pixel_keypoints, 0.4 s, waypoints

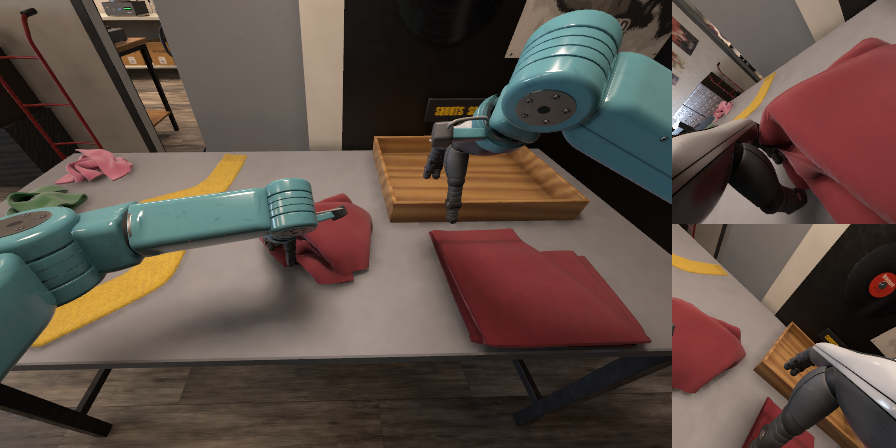R 172 -53 431, 0 73 68, 0 -68 73, 96, tips 15 -12 123, 21 106 124, 4 106 125. L -114 60 560, 0 73 68, 62 53 -58, 48, tips 15 -15 124, 21 -78 125, 4 -79 125. Base. Head 0 43. Camera 1277, 0 -73 -68

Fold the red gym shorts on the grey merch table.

L439485518454560519440535512t500500501i500500501m500500500 B500500500
